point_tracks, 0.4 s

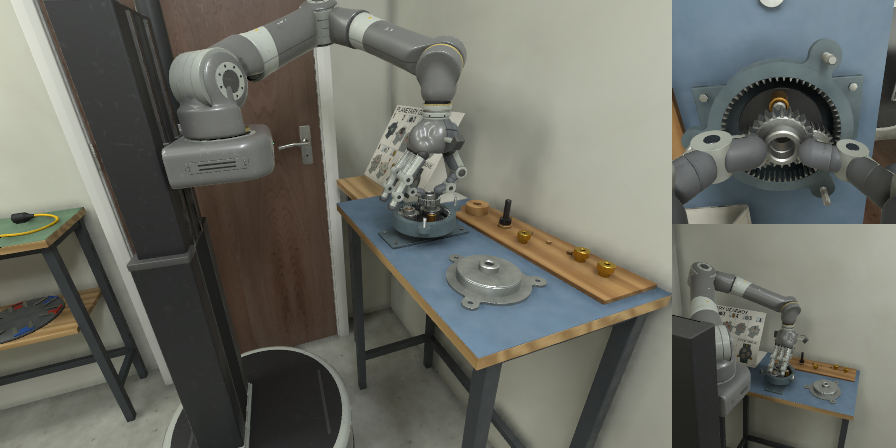R 220 -69 767, 3 91 41, -98 10 -15, 22, tips 0 -25 158, 30 99 175, 0 21 160, -30 99 175. Camera 372, -7 -91 -41
0: (432.7, 142.5, 0.718)
1: (436.2, 193.1, 0.770)
2: (419.6, 194.6, 0.764)
3: (0.000, -0.025, 0.158)
4: (0.030, 0.099, 0.175)
5: (0.000, 0.021, 0.160)
6: (-0.030, 0.099, 0.175)

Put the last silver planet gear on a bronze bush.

0: (435.3, 148.8, 0.712)
1: (436.3, 199.8, 0.762)
2: (425.2, 200.8, 0.759)
3: (0.000, -0.008, 0.149)
5: (0.000, -0.005, 0.145)
